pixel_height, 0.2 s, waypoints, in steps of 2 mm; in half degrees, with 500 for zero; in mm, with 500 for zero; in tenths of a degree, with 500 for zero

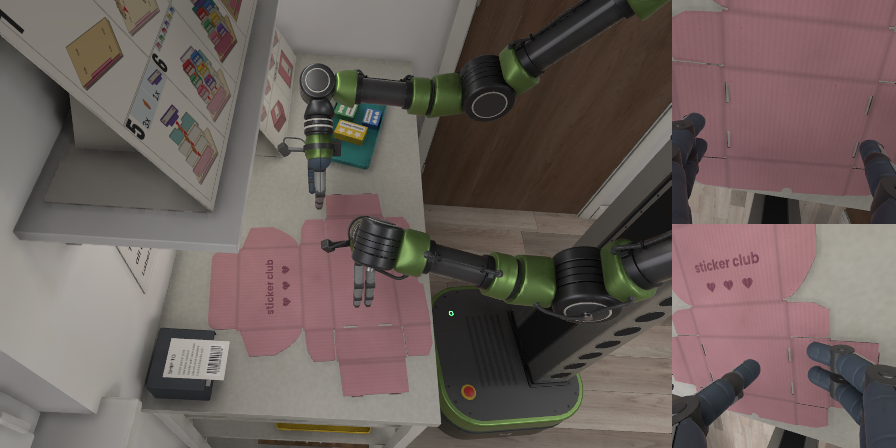R 18 875 657, 3 95 -30, -8 30 95, 40, tips 0 -29 145, 12 28 147, -12 28 147. L 109 912 494, 0 100 1, -9 -1 100, 126, tips 0 75 145, 12 -74 147, -12 -74 147. Base. Camera 1823, 6 83 55, 100 -7 0

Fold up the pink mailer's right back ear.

R317192474499500500499t500500500i500500500m500500500 L358266456499500500500 B499500499
